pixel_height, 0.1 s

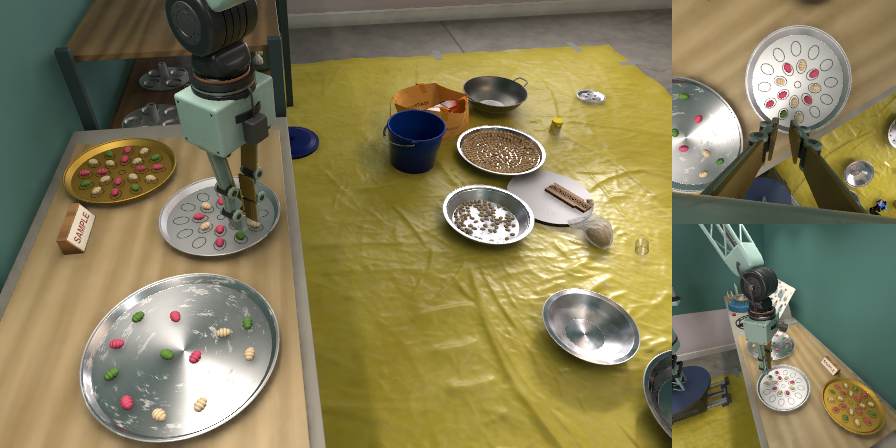R -157 575 650, -1 100 1, 56 0 83, 22. Camera 658, 0 68 73, 100 0 0

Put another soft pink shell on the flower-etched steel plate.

R238223084499518499500
